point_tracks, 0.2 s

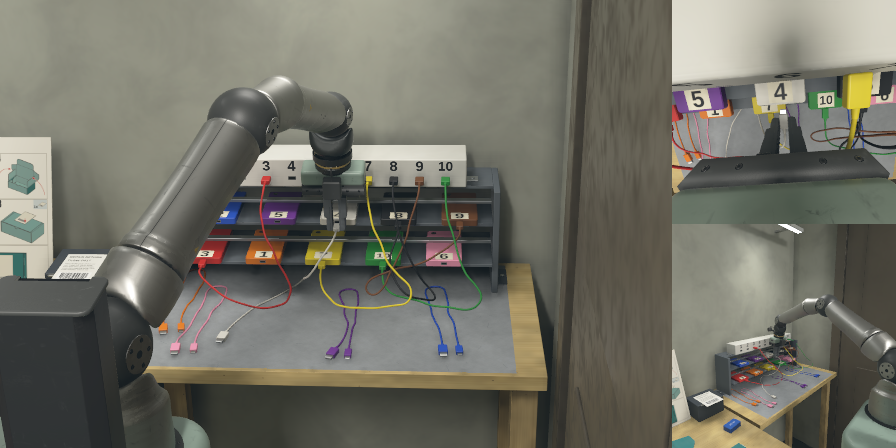R 1 -3 2035, 5 83 56, 100 1 -10, 11. Camera 978, -3 -91 -40
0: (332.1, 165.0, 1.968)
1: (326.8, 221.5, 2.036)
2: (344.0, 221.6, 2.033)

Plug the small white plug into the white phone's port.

0: (332.5, 164.7, 1.970)
1: (330.2, 220.8, 2.039)
2: (341.1, 220.9, 2.037)
